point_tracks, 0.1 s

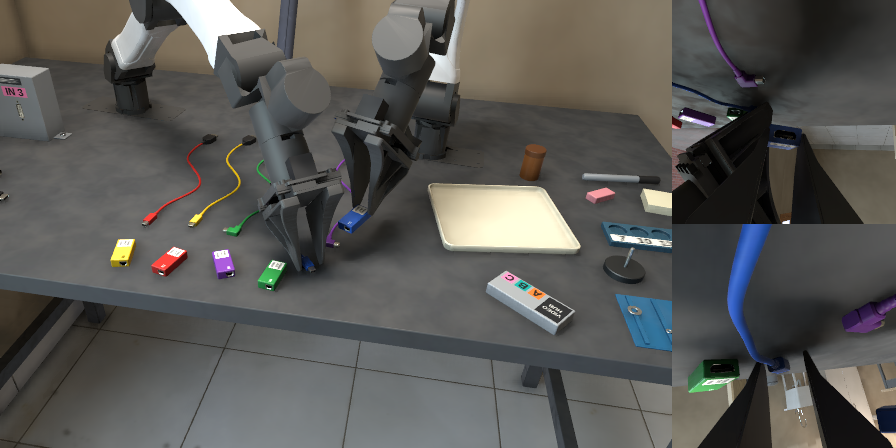R -36 45 702, 31 95 -10, 90 -25 35, 28. L 39 -27 721, -42 91 -4, 79 34 -51, 21. Camera 445, 4 -83 -56
0: (279.6, 170.2, 0.713)
1: (290.1, 263.1, 0.693)
2: (324.1, 252.8, 0.710)
10: (402.2, 120.8, 0.726)
11: (377.8, 207.7, 0.710)
12: (352.3, 197.8, 0.732)

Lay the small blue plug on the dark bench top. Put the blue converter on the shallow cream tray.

0: (279.2, 169.5, 0.714)
1: (289.4, 262.2, 0.694)
2: (323.5, 252.1, 0.711)
10: (398.4, 121.4, 0.731)
11: (374.2, 207.1, 0.716)
12: (354.1, 200.1, 0.731)
